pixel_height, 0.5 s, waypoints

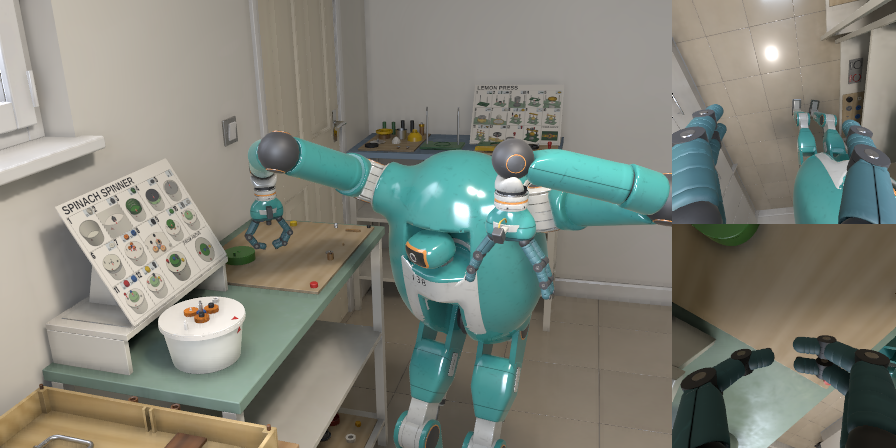R -218 682 1774, 0 100 1, 95 0 31, 18, tips 0 -18 130, 12 17 131, -12 17 130. L 293 540 1172, 0 100 0, -84 0 54, 126, tips 0 75 145, 12 -74 147, -12 -74 147. Base. Camera 775, -2 33 94, 100 5 0

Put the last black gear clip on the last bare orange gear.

R303235070501566499501t500500500i500501500m500500501 L508281234500500500500 B500500500
